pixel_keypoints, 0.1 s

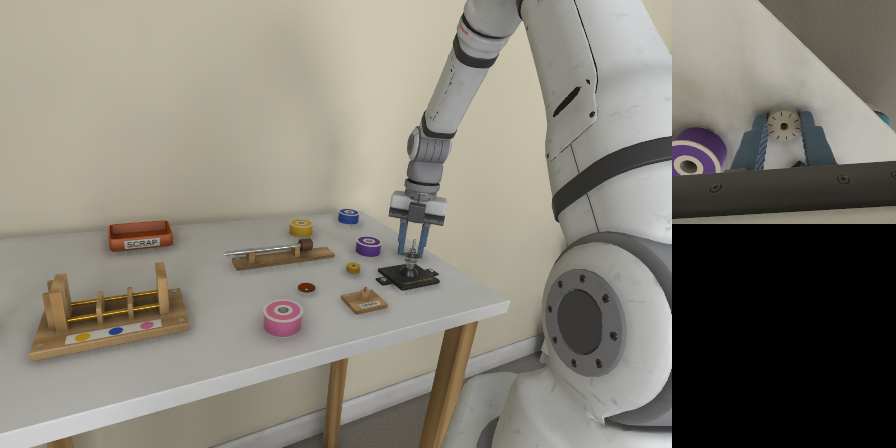R 161 56 806, -9 94 34, 95 18 -24, 30. Base. Camera 324, 9 -94 -34

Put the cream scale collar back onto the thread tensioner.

R582457499564534499584540500 B500500500
